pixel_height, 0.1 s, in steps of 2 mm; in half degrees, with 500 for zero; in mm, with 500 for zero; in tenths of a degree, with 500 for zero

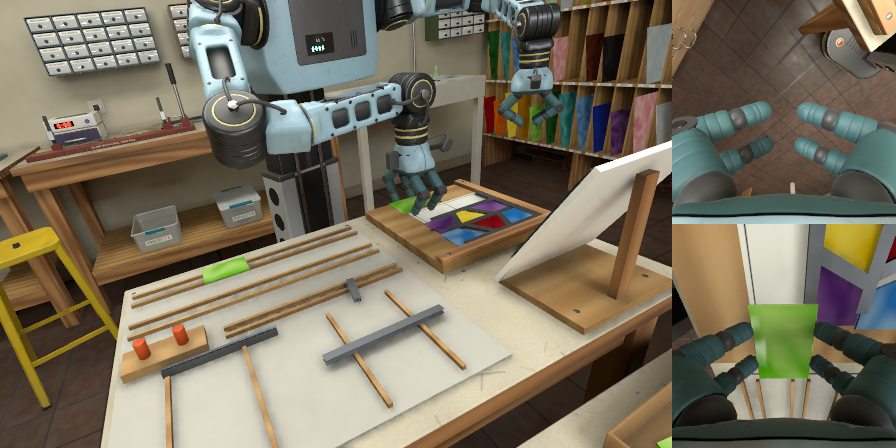R 117 311 682, -1 100 0, 41 1 -91, 50, tips 19 -33 117, 19 33 117, -19 33 117, -19 -33 117. L 427 232 883, 0 100 0, -94 0 35, 20, tips 19 18 109, 19 -18 109, -19 -18 109, -19 18 109. Base. Camera 1211, -6 43 90, 99 13 0

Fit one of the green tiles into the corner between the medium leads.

R441196446500500499485t500502500i500495499m500495499r500505499 L526127490500500500501t500500500i500500500m500500500r500500500 B500500500
